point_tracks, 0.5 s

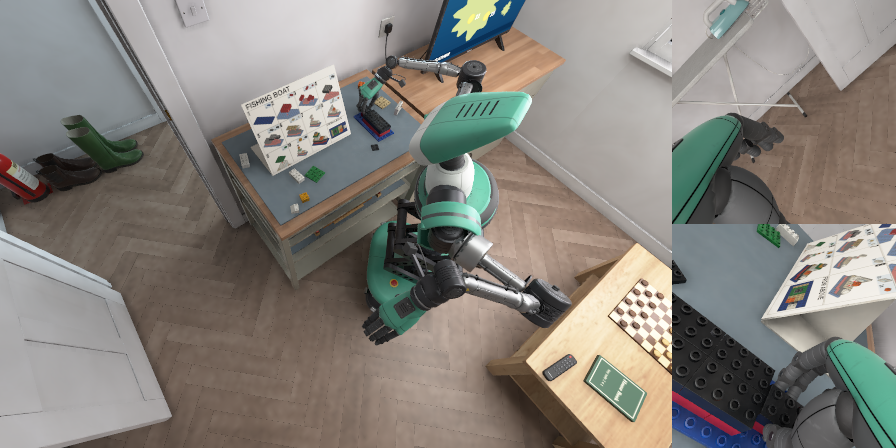R 143 -544 1418, -12 45 88, -80 48 -36, 25, tips 15 26 124, 22 66 125, 6 66 124, -10 43 56, -21 42 51. L 128 238 773, -4 47 88, 87 -42 27, 96, tips 15 12 123, 21 -106 124, 4 -106 125, -13 -107 122, -28 -104 102. Base. Camera 1054, 4 -46 -88
0: (371.0, 86.3, 1.312)
1: (368.8, 106.4, 1.426)
2: (361.5, 109.7, 1.410)
3: (0.015, 0.026, 0.124)
4: (0.022, 0.066, 0.125)
5: (0.006, 0.066, 0.124)
6: (-0.010, 0.043, 0.056)
7: (-0.021, 0.042, 0.051)
10: (395.0, 304.4, 0.667)
11: (402.9, 304.1, 0.788)
12: (365.8, 326.6, 0.758)
13: (0.015, 0.012, 0.123)
14: (0.021, -0.106, 0.124)
15: (0.004, -0.106, 0.125)
16: (-0.013, -0.107, 0.122)
17: (-0.028, -0.104, 0.102)
base: (0.000, 0.000, 0.000)

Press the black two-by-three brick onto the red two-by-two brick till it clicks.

0: (369.7, 88.7, 1.312)
1: (367.4, 108.0, 1.426)
2: (362.5, 110.5, 1.417)
3: (0.019, 0.063, 0.108)
4: (0.021, 0.048, 0.118)
5: (0.005, 0.050, 0.117)
7: (-0.021, 0.041, 0.051)
10: (395.0, 304.6, 0.667)
11: (402.9, 304.2, 0.789)
12: (365.8, 326.7, 0.758)
